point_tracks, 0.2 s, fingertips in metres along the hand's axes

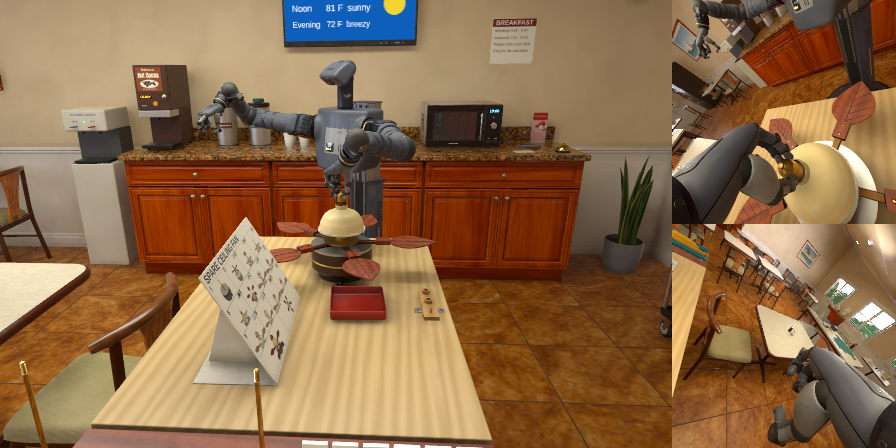R -543 -385 1992, -10 98 19, -63 8 -77, 29, tips 16 16 107, 16 77 108, 6 44 74, -10 40 66, -22 39 59. L 17 -93 1537, 0 95 32, 57 26 -78, 19, tips 17 -28 124, 24 -62 125, 7 -62 125, -10 -42 56, -22 -42 51. Base. Camera 1437, -1 -95 -32
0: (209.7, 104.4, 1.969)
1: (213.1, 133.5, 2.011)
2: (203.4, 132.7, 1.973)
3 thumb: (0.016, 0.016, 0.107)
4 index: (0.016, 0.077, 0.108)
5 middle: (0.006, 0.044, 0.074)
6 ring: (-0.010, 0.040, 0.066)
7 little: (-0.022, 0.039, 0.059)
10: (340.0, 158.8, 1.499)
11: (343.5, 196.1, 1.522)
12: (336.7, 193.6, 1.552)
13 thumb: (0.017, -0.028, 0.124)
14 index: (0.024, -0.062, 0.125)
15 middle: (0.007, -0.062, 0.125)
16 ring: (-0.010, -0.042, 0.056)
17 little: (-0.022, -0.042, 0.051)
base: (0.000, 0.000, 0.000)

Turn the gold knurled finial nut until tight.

0: (209.5, 104.5, 1.970)
1: (213.0, 133.6, 2.011)
2: (203.2, 132.8, 1.973)
3 thumb: (0.015, 0.016, 0.107)
5 middle: (0.006, 0.044, 0.073)
7 little: (-0.022, 0.040, 0.059)
10: (339.6, 158.4, 1.499)
11: (342.1, 195.2, 1.527)
12: (337.9, 193.7, 1.546)
13 thumb: (0.015, -0.044, 0.119)
14 index: (0.023, -0.052, 0.122)
15 middle: (0.006, -0.053, 0.121)
16 ring: (-0.011, -0.042, 0.056)
17 little: (-0.021, -0.041, 0.052)
